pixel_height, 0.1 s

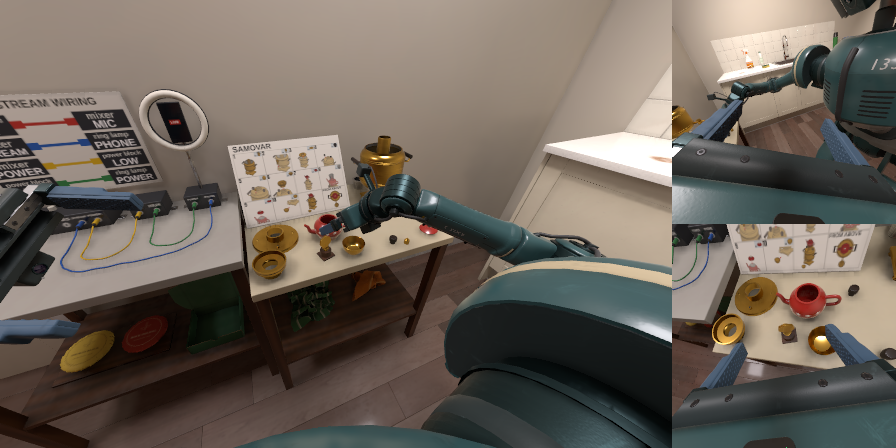R 17 336 474, -47 68 56, 77 1 64, 110. L -219 141 147, 100 7 5, 2 38 -92, 110. Base. Camera 504, 0 58 81, 100 0 0

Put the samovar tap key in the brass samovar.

R341222165500500500500
